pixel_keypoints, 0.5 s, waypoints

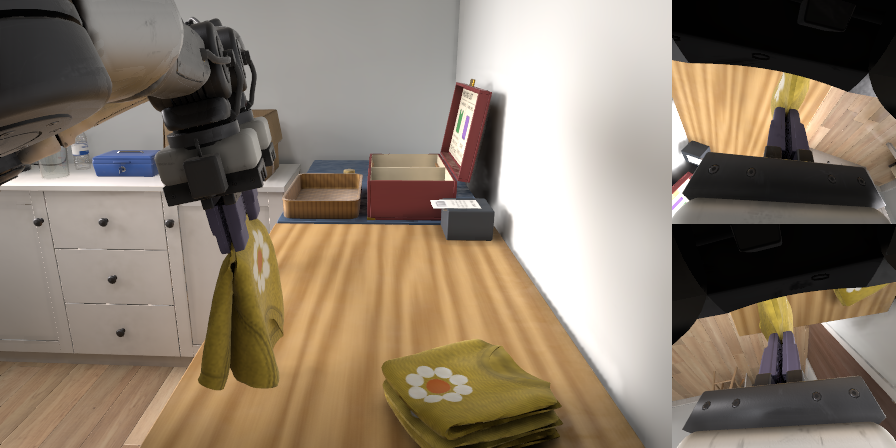R -108 13 549, 20 93 31, 98 -20 -3, 3. L -111 -20 650, 20 93 30, -98 20 3, 4. Base. Camera 427, -1 -95 -31

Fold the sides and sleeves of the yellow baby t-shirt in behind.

R349357517369526515387521514 L373339516389482514404479513
